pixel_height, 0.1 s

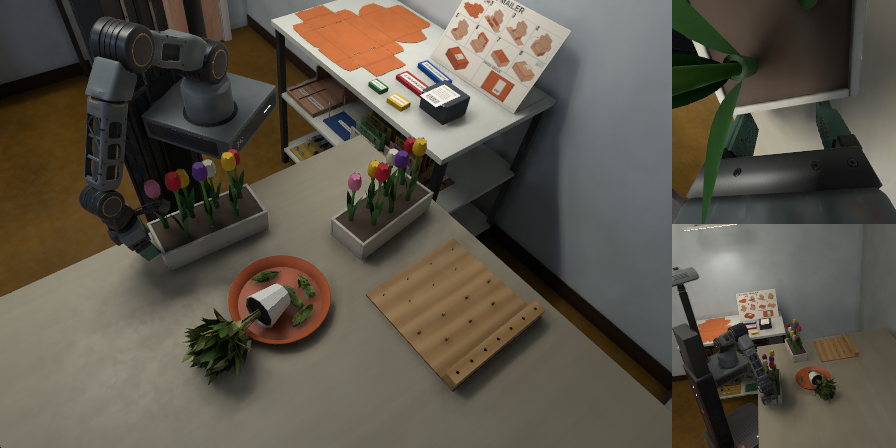R -435 999 747, 25 96 12, 54 -3 -84, 72. Base. Camera 1058, 4 77 64, 100 -5 0

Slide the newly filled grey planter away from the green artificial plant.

R160236059500500500500 B500500500
